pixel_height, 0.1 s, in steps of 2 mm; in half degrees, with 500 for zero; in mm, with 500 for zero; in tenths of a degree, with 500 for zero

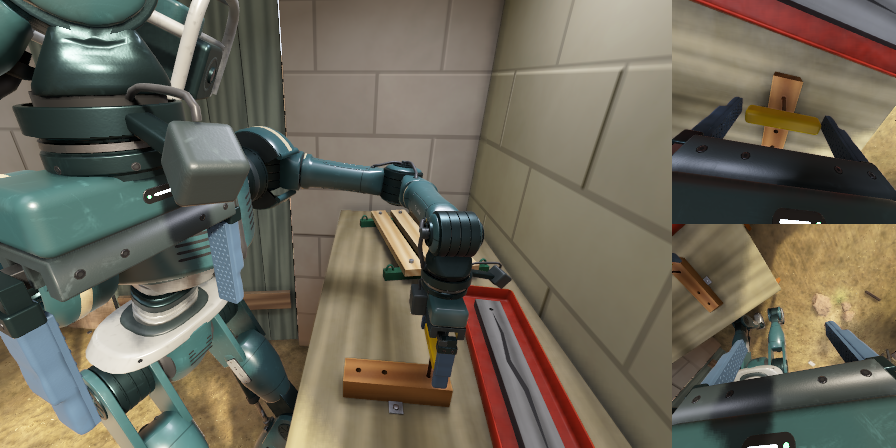R -115 161 171, 0 100 0, -42 0 -91, 110. L 159 398 390, 0 100 0, -11 0 -99, 110. Base. Camera 1322, 0 41 91, 100 0 0

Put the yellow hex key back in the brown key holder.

R169332580 L434332478 B500500500
